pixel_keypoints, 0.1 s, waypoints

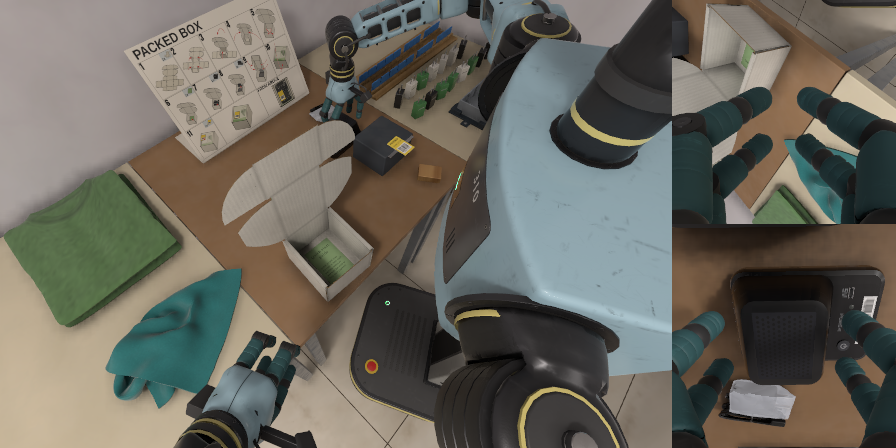R 19 -294 852, 3 51 86, -69 64 -35, 75, tips 19 -46 132, 19 45 132, -19 46 132, -19 -45 132. L -79 186 418, 22 -13 97, -23 96 18, 15, tips 19 16 131, 19 -15 131, -19 -16 131, -19 16 131. Base. Camera 654, -2 -51 -86

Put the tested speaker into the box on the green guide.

R505290509513338501498355515t500517498i500474497m500475497r500525497 L394800498440716499445683498t500500500i500500500m500500500r500500500 B500500500
